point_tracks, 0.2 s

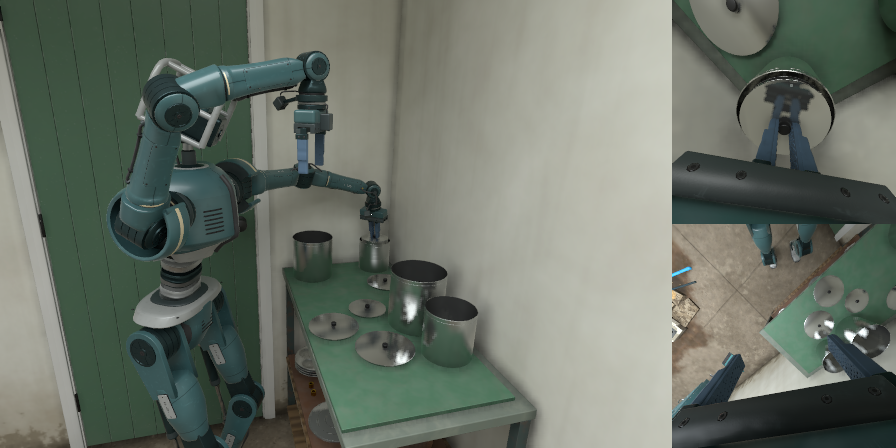R -56 -137 946, -2 95 30, 25 -28 93, 110. L 169 45 1790, 9 90 42, -83 -16 54, 15. Base. Camera 1536, 2 -95 -30
0: (310.9, 108.8, 0.910)
1: (301.5, 167.6, 0.885)
2: (318.8, 159.1, 1.006)
10: (372.4, 208.1, 1.739)
11: (370.4, 232.8, 1.799)
12: (377.6, 234.2, 1.780)
base: (0.000, 0.000, 0.000)

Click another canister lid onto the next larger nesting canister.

0: (310.6, 108.8, 0.910)
1: (301.2, 167.6, 0.885)
2: (318.5, 159.2, 1.005)
10: (372.1, 212.4, 1.744)
11: (371.7, 237.1, 1.801)
12: (375.7, 238.0, 1.790)
